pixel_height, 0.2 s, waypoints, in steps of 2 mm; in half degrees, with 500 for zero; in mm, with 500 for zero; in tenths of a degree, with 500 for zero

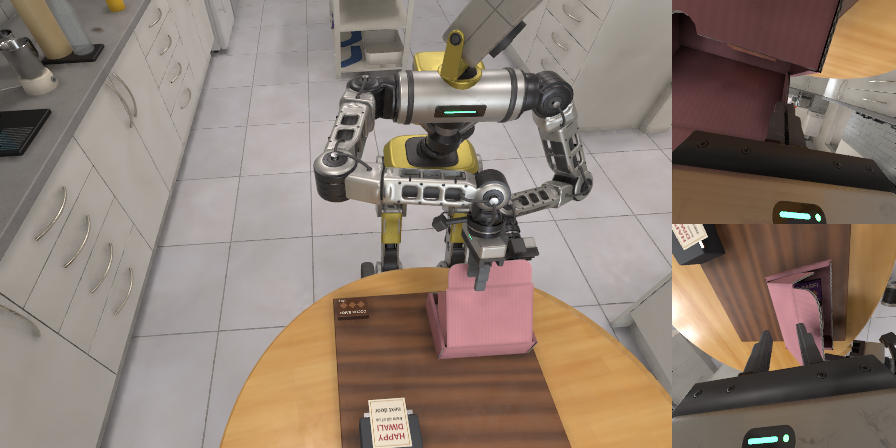R 271 719 428, 4 95 -32, -4 33 94, 34. L 410 824 458, 9 28 -96, 99 3 11, 2. Base. Camera 1702, -3 78 63, 100 3 0

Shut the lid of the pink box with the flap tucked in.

R472274480488498502500 L520289439501500500501 B500500500
